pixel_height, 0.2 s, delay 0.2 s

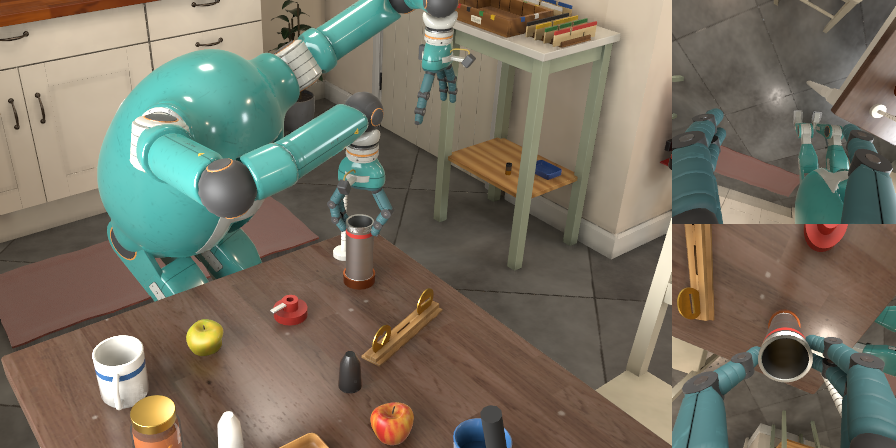R 44 792 1317, -1 100 0, -91 -1 42, 45, tips 0 -31 145, 12 31 146, -12 31 146. L 215 682 1643, 0 100 0, -53 0 -85, 126, tips 0 75 145, 12 -74 147, -12 -74 147. Base. Camera 922, 0 51 86, 100 0 0

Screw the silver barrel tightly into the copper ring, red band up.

R359227123499612500485t500529489i500477493m500475493 L434105240 B500500500
